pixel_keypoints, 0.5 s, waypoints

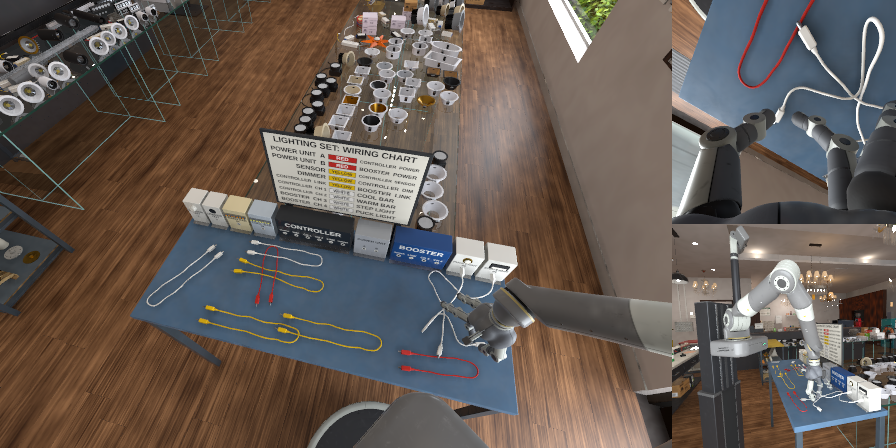R 411 334 874, 6 60 80, -40 -72 56, 22, tips 0 -24 176, 30 125 157, 0 21 177, -30 125 157. Base. Head 48 54. Camera 969, 0 -59 -81

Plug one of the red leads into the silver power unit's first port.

R634656481629678493611668480t500500500i500500500m500500500r500500500
